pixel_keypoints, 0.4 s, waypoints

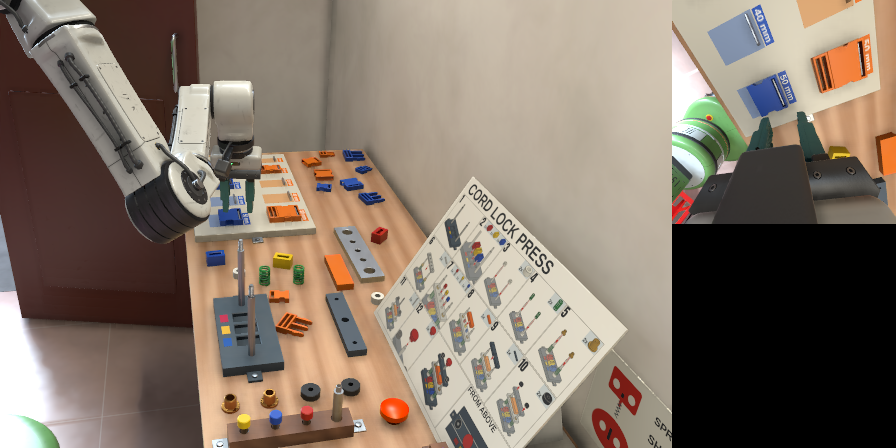R -199 -40 1343, -5 83 55, 100 2 6, 37. Base. Camera 681, 6 -88 -47

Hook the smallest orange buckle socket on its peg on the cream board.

R424422435406509426431497451 B500500500
